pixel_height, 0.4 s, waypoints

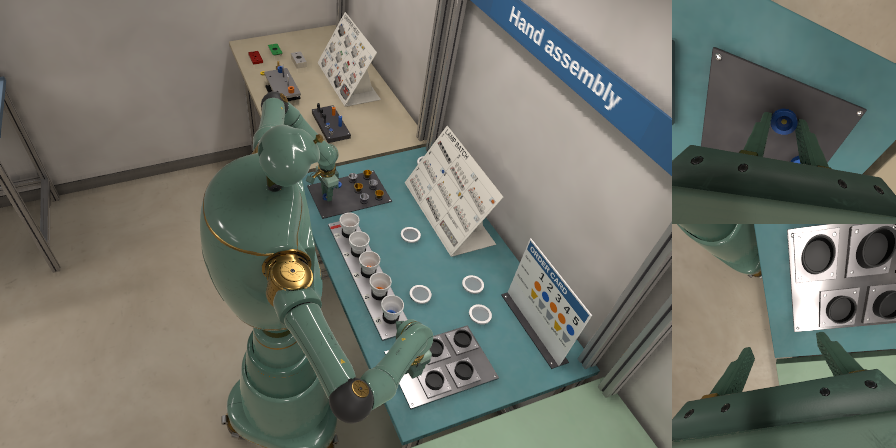R 213 1393 715, -1 100 0, 89 1 45, 85. L -13 1524 1576, 0 100 1, -47 0 88, 34. Base. Camera 1547, 1 73 68, 100 -2 0

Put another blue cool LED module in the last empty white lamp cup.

R404376155 L328190074500501500494 B500500500
